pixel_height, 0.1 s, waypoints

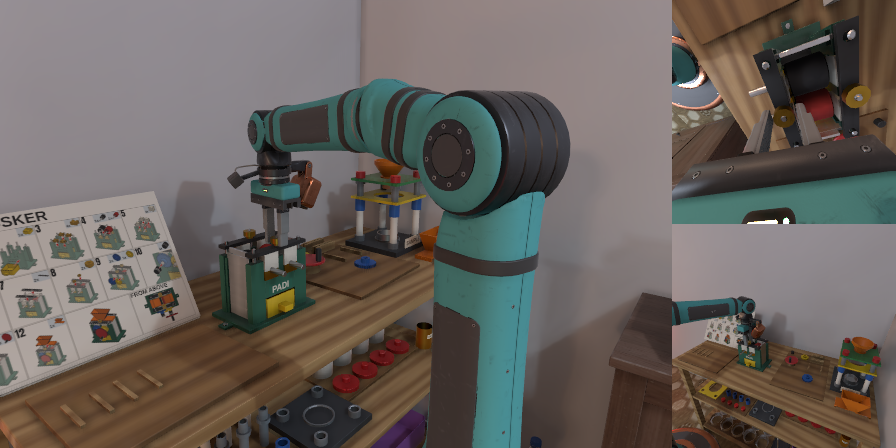R -126 284 946, 0 100 0, -71 0 71, 34. Base. Camera 464, 0 26 97, 100 0 0

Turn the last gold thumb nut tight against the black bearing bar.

R276237181500410500500 B499500500
